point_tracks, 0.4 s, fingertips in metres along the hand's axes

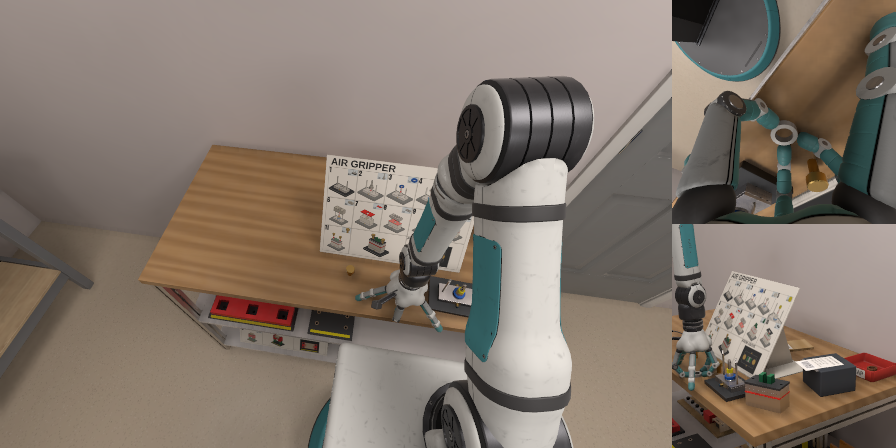R 181 221 904, 0 57 82, 38 -76 53, 31, tips 0 -23 132, 112 -37 129, 14 20 132, -14 19 132, -113 -36 129. Base. Camera 867, 0 -57 -82
0: (407.3, 283.9, 0.805)
1: (396.9, 309.8, 0.890)
2: (401.9, 293.6, 0.917)
3 thumb: (0.000, -0.023, 0.132)
4 index: (0.112, -0.037, 0.129)
5 middle: (0.014, 0.020, 0.132)
6 ring: (-0.014, 0.019, 0.132)
7 little: (-0.113, -0.036, 0.129)
base: (0.000, 0.000, 0.000)

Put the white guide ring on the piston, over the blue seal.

0: (407.2, 284.1, 0.806)
1: (397.8, 307.0, 0.896)
2: (401.0, 296.8, 0.913)
3 thumb: (0.000, -0.019, 0.131)
4 index: (0.112, -0.036, 0.130)
5 middle: (0.012, 0.017, 0.131)
6 ring: (-0.012, 0.015, 0.131)
7 little: (-0.111, -0.036, 0.131)
